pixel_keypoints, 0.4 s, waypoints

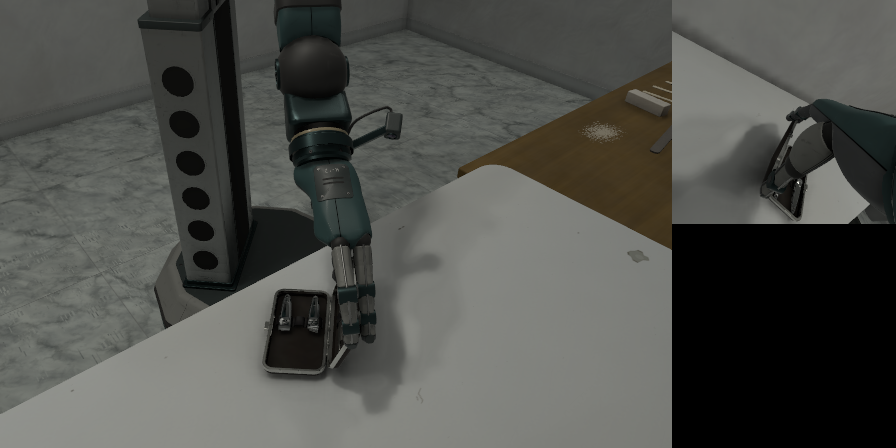R 16 74 567, 7 90 42, 10 41 -90, 96, tips 8 -5 124, 22 114 121, 5 122 117. Camera 451, 3 -79 -61

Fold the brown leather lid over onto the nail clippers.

R501442501506566496515652502t500503501i500500500m500497501
